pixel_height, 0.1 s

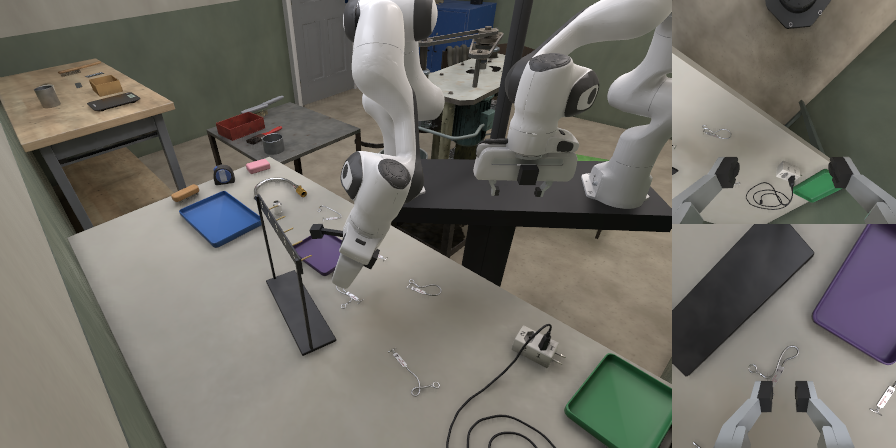R -19 619 670, -38 92 8, 28 3 96, 19. L 382 488 759, 0 100 0, 99 0 -15, 80. Camera 696, -4 59 81, 100 6 0

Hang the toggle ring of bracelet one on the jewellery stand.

R342283057503492503500 L516189208500500500500
